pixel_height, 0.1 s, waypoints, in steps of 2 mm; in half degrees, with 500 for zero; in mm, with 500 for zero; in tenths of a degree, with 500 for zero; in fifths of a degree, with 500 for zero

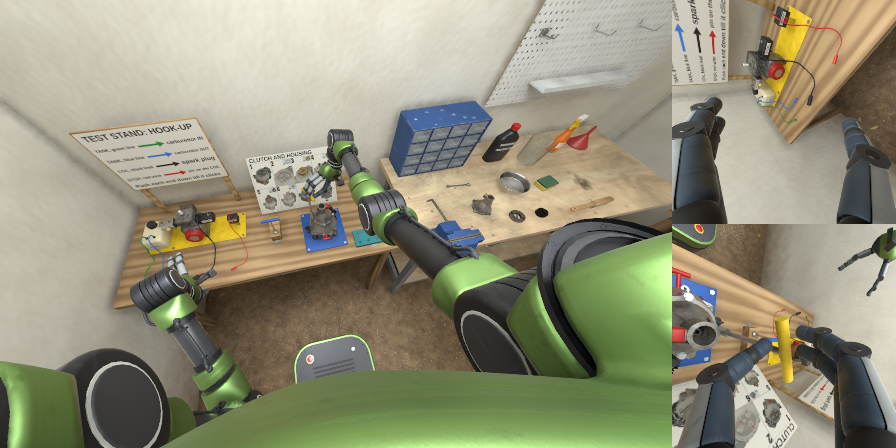R -96 690 563, -64 58 -49, -46 -81 -36, 25, tips 0 -22 145, 12 21 147, -12 21 147. L -457 686 234, -46 65 61, 39 76 -51, 126, tips 0 75 145, 12 -74 147, -12 -74 147. Base. Head -12 58. Camera 1833, 0 85 53, 100 0 0

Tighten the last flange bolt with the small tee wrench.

R310194572500500500493t500504500i500495500m500496500 L190274574 B500499500 E498500
